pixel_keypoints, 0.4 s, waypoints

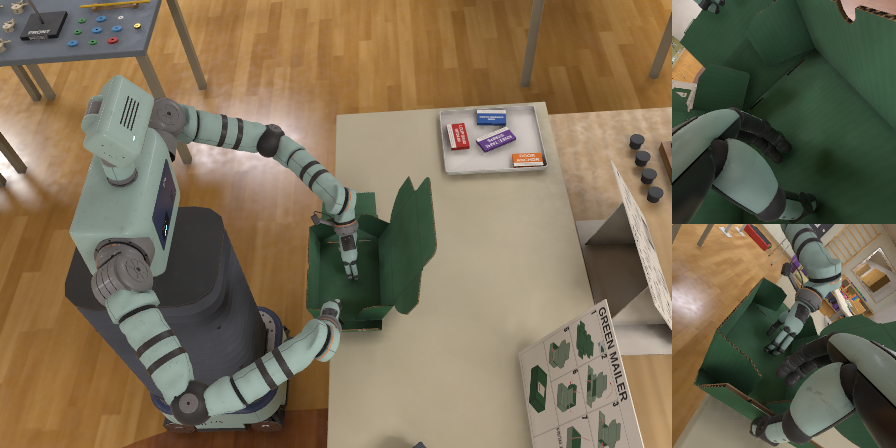R -8 239 1559, 14 46 88, 17 -88 44, 43, tips 13 12 105, 18 67 105, 4 67 105. L 38 121 1778, 11 59 80, -20 -78 60, 44, tips 13 -11 104, 18 -69 105, 3 -67 105. Base. Camera 1519, -11 -59 -80

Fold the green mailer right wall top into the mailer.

R496570514501615514504584512t500502500i500500500m500500500 L510531507511556504515578509t501492499i499501501m500498502 B500500500
